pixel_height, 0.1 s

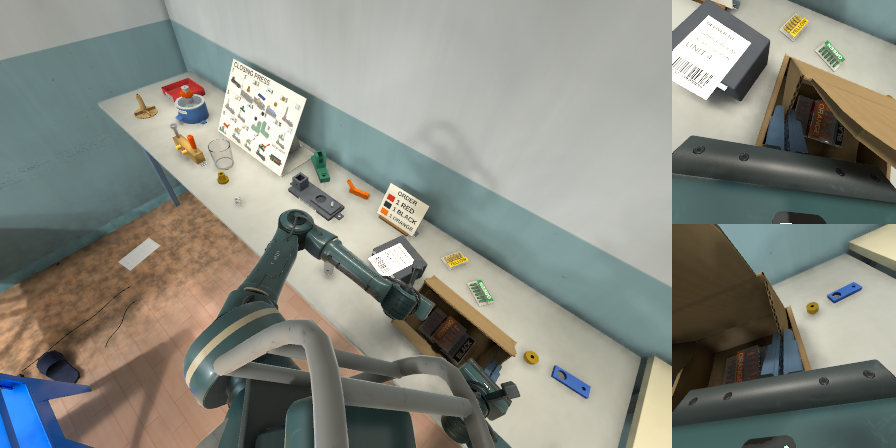R 416 784 201, 70 42 58, 61 8 -79, 2. L 257 781 381, 47 76 44, 74 -7 -67, 3. Base. Camera 931, 3 78 63, 100 -4 0

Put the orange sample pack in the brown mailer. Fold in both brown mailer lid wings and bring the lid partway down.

R488370127511500489498 L413301129510500488497 B500500500
